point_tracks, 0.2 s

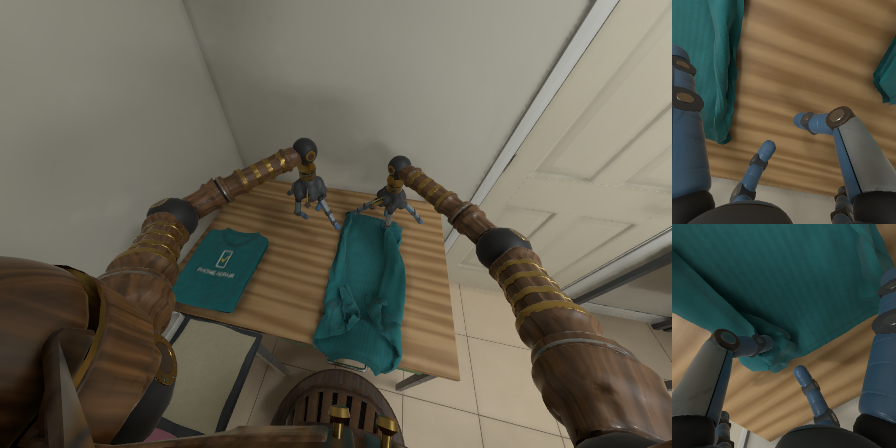R 229 -20 1019, 0 65 76, 18 -75 64, 51, tips 0 -35 179, 146 0 158, 0 35 178, -146 0 157. L -100 -52 938, 0 65 76, -68 56 -48, 44, tips 0 32 179, 145 0 159, 0 -32 179, -145 0 159. Base. Head 11 49. Camera 1595, 0 -65 -76
0: (390.1, 199.3, 0.929)
1: (385.0, 224.4, 0.997)
2: (385.5, 213.0, 1.042)
3: (0.000, -0.035, 0.179)
4: (0.146, 0.000, 0.158)
5: (0.000, 0.035, 0.178)
6: (-0.146, 0.000, 0.157)
10: (308.5, 188.6, 0.847)
11: (305.4, 214.8, 0.923)
12: (316.5, 206.6, 0.954)
13: (0.000, 0.032, 0.179)
14: (0.145, 0.000, 0.159)
15: (0.000, -0.032, 0.179)
16: (-0.145, 0.000, 0.159)
base: (0.000, 0.000, 0.000)
head: (0.184, 0.855)

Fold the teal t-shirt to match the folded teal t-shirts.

0: (392.0, 195.9, 0.913)
1: (387.1, 221.8, 0.981)
2: (386.7, 210.2, 1.027)
3: (0.000, -0.036, 0.179)
10: (313.2, 187.2, 0.857)
11: (308.9, 213.3, 0.932)
12: (321.5, 205.1, 0.964)
13: (0.000, 0.035, 0.179)
14: (0.146, 0.000, 0.157)
15: (0.000, -0.035, 0.179)
16: (-0.146, 0.000, 0.158)
